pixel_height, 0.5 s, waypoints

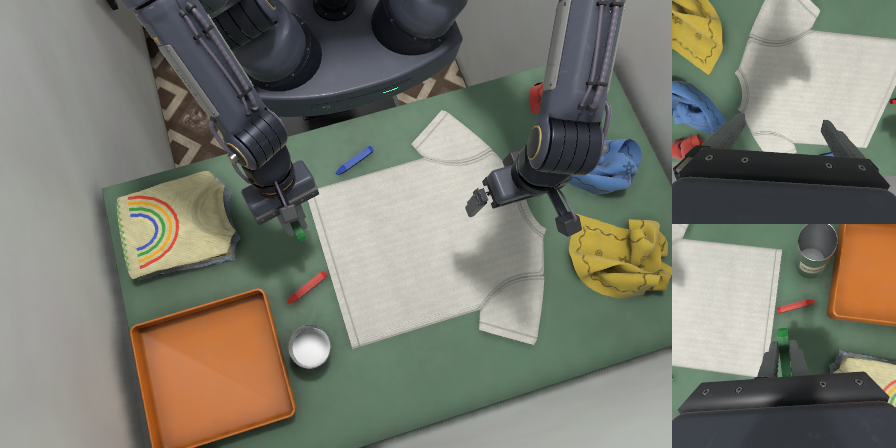R -76 845 218, 17 93 -32, -88 0 -48, 15. L 280 790 248, 0 100 0, -96 0 -29, 110. Base. Camera 984, 0 97 25, 100 0 0

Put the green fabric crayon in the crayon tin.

R301305158441515475495 L505199193 B500500500
